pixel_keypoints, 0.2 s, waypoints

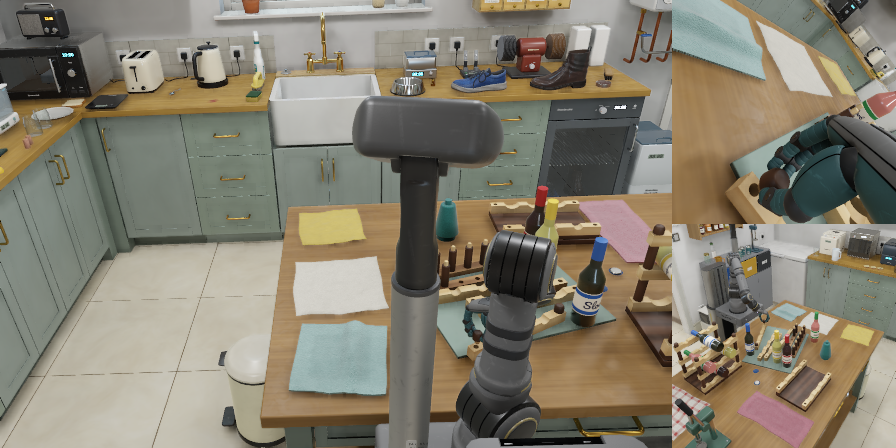R 311 243 1205, 4 86 51, -59 -39 70, 16, tips 13 25 104, 20 52 105, 5 53 105. Base. Camera 908, -4 -86 -51

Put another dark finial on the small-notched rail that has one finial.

R645602501643670505635662497t500510497i499495498m500494498 B501500500
